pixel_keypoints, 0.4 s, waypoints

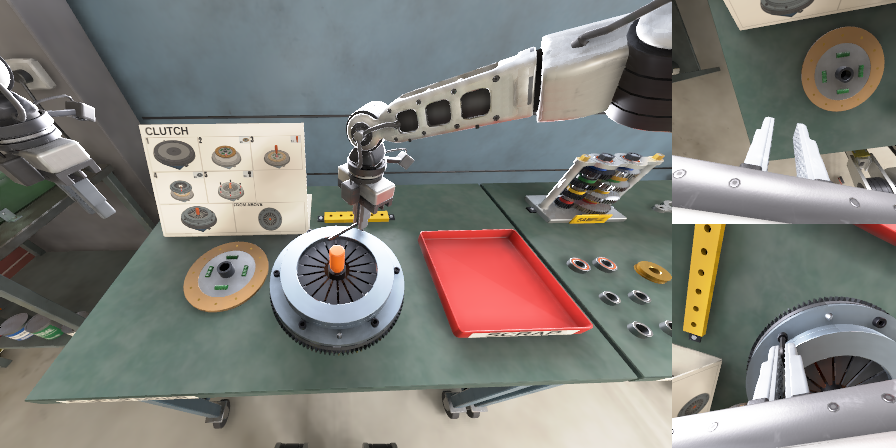R 55 -6 500, 0 71 71, 59 57 -57, 5. L -419 -28 394, 0 71 70, 94 24 -25, 24. Base. Head 0 45. Camera 491, 0 -71 -71

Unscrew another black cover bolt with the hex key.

R530428499522497485530498513 L198376500 B500500500
